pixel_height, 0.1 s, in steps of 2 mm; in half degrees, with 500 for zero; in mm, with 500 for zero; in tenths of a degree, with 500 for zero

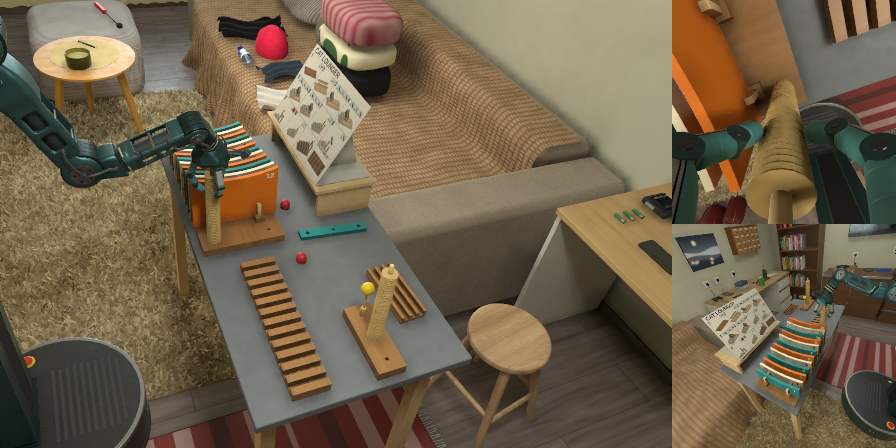R -224 1027 1265, 0 100 1, -45 0 -89, 39, tips 0 -29 153, 25 14 152, -23 13 152. Base. Camera 2014, 8 66 75, 99 -11 0

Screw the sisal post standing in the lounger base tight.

R211187494501446499506t500496500i500500500m499501500 B500500500
